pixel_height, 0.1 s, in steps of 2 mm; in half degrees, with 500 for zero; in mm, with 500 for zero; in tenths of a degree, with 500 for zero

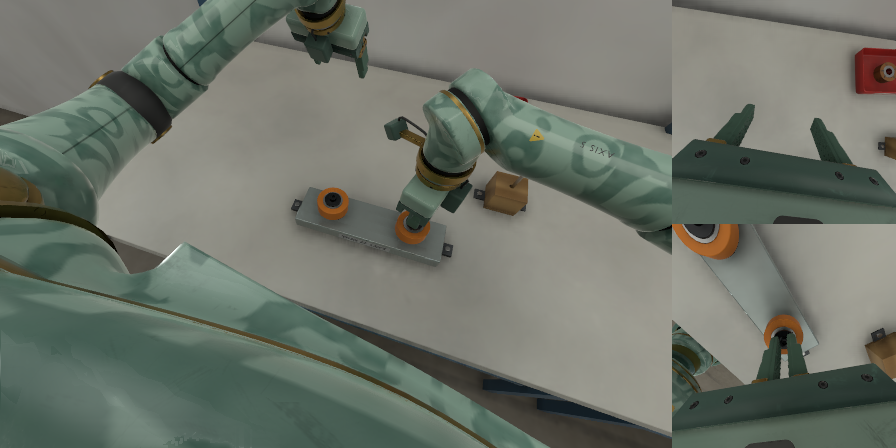R 136 421 237, 0 100 0, 61 0 79, 11. L 8 324 505, 20 88 44, 90 1 -44, 79. Base. Camera 1347, 0 88 47, 100 0 0

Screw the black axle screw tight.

R416216463500504500489 L339062512 B500500500
